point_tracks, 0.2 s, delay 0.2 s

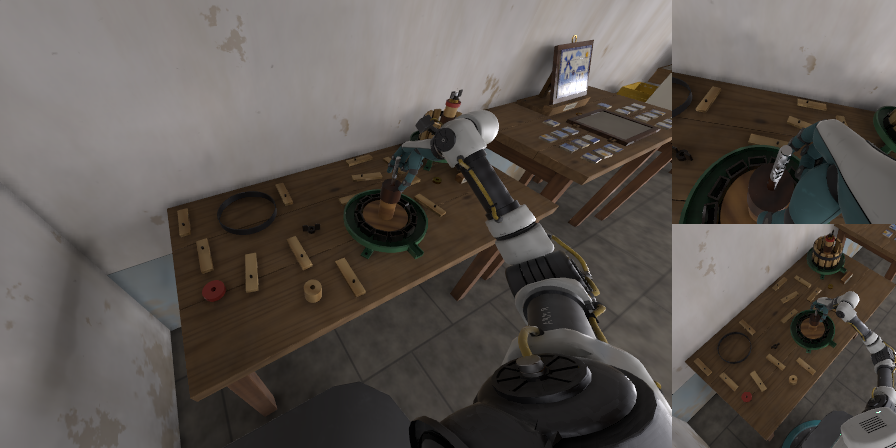R 165 -128 699, -40 70 59, -22 -70 68, 47, tips 15 4 124, 15 90 126, 6 43 74, -10 41 65, -21 39 59. Base. Head -26 43. Camera 631, 2 -69 -72
0: (421.4, 136.9, 0.628)
1: (400.2, 183.7, 0.676)
2: (390.7, 169.5, 0.722)
3: (0.015, 0.004, 0.124)
4: (0.015, 0.090, 0.126)
5: (0.006, 0.043, 0.074)
6: (-0.010, 0.041, 0.065)
7: (-0.021, 0.039, 0.059)
base: (0.000, 0.000, 0.000)
head: (-0.453, 0.751)

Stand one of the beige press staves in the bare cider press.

0: (441.8, 119.3, 0.613)
1: (419.7, 167.6, 0.677)
2: (414.6, 153.3, 0.722)
7: (-0.021, 0.040, 0.059)
head: (-0.452, 0.752)
